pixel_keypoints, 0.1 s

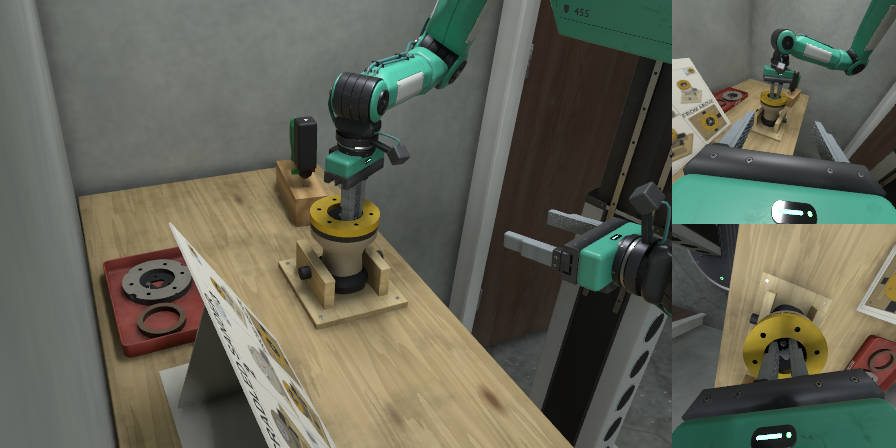R 28 -20 1072, -5 85 52, -59 40 -70, 16. L 263 8 810, -63 -28 73, 78 -30 55, 85. Base. Camera 710, 4 -85 -52

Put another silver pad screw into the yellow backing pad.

R519387500521474502508488497 L785551500 B500500500
